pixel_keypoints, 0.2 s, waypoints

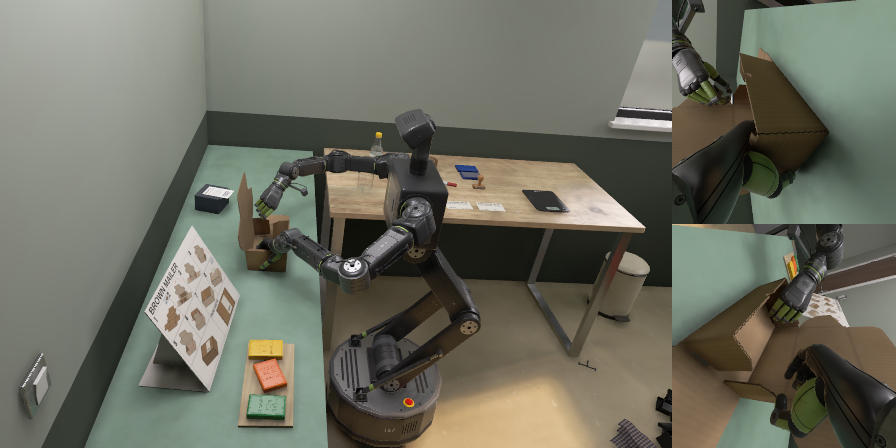R -301 -25 2055, -65 69 32, 2 44 -90, 12, tips 17 28 107, 17 66 108, 6 43 75, -10 40 66, -21 39 60. L -269 150 1903, -63 72 31, 8 45 -89, 5, tips 14 -33 124, 21 -53 124, 4 -53 124, -13 -53 121, -27 -54 109. Base. Camera 1130, 9 -86 -50

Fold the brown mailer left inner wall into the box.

R442460502424490499423493504t500500500i500501500m500500500r500500500l500499500 L446527501426562504426560498t502482494i499506497m500502499r501504498l500500500 B500500500
